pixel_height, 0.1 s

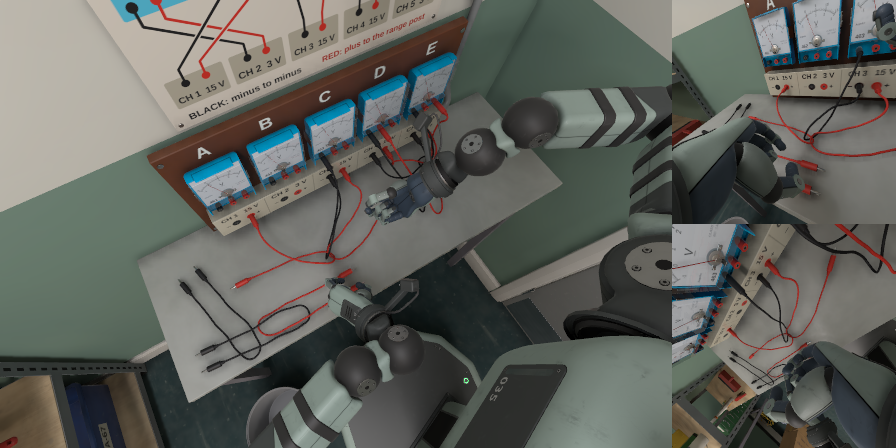R 45 546 248, -93 5 -36, 3 100 7, 11, tips 14 23 90, 14 57 91, 5 36 62, -8 34 55. L 24 688 153, 13 81 57, 97 1 -23, 12, tips 14 -22 90, 15 -56 92, 5 -37 62, -8 -33 55. Base. Camera 762, -1 93 38, 100 1 0

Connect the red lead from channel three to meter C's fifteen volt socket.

R363209216500500500499t499500500i500499500m500500500r500500500 L349282075500500500499t500500500i500499500m500500500r500500500 B502497490
